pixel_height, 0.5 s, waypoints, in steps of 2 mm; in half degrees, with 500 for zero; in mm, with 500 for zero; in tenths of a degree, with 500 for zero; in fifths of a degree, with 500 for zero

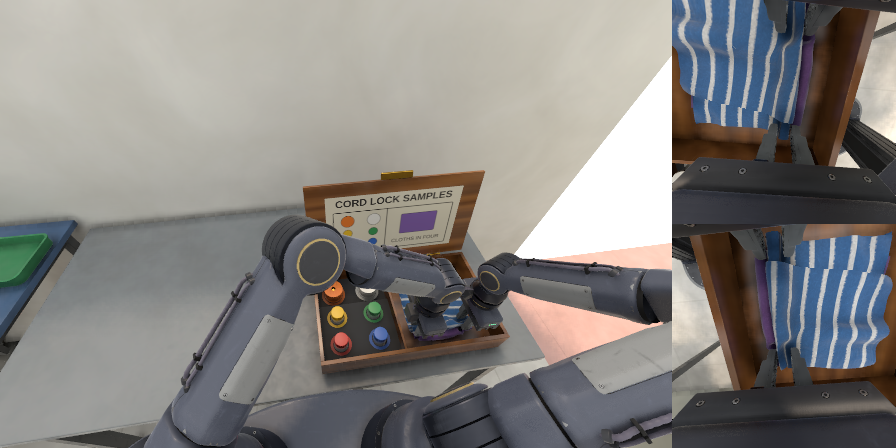R 333 696 302, 0 100 0, -14 0 99, 18. L 207 696 285, 0 100 0, 14 0 -99, 18. Base. Head -8 47. Camera 1545, 0 73 68, 100 0 0

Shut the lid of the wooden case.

R469322436 L420329435500500500501 B500500500 E499500
